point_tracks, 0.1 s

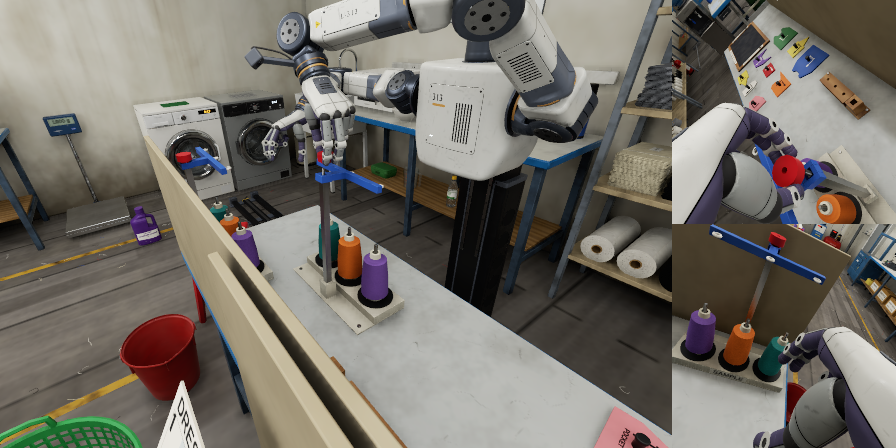R -144 -194 961, -5 98 19, -90 4 -43, 73, tips 15 3 124, 24 91 126, 6 91 125, -10 40 66, -22 39 59. L -20 -132 636, 4 87 49, -48 -41 78, 24, tips 14 -26 124, 24 -65 125, 6 -65 125, -10 -43 56, -22 -42 51. Camera 535, -4 -87 -49
0: (286.0, 112.5, 0.939)
1: (300.6, 156.6, 0.981)
2: (269.3, 155.1, 0.941)
3: (0.015, 0.003, 0.124)
4: (0.024, 0.091, 0.126)
5: (0.006, 0.091, 0.125)
6: (-0.010, 0.040, 0.066)
7: (-0.022, 0.039, 0.059)
10: (320.4, 86.7, 0.577)
11: (319.5, 151.1, 0.654)
12: (329.9, 156.9, 0.619)
13: (0.014, -0.026, 0.124)
14: (0.024, -0.065, 0.125)
15: (0.006, -0.065, 0.125)
16: (-0.010, -0.043, 0.056)
17: (-0.022, -0.042, 0.051)

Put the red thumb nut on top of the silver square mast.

0: (285.9, 112.6, 0.939)
1: (300.5, 156.8, 0.981)
2: (269.2, 155.2, 0.941)
4: (0.024, 0.091, 0.125)
7: (-0.021, 0.039, 0.058)
10: (316.9, 90.1, 0.576)
11: (317.9, 155.2, 0.646)
12: (324.8, 159.3, 0.623)
13: (0.016, -0.040, 0.121)
14: (0.023, -0.057, 0.123)
15: (0.006, -0.058, 0.123)
17: (-0.021, -0.041, 0.052)
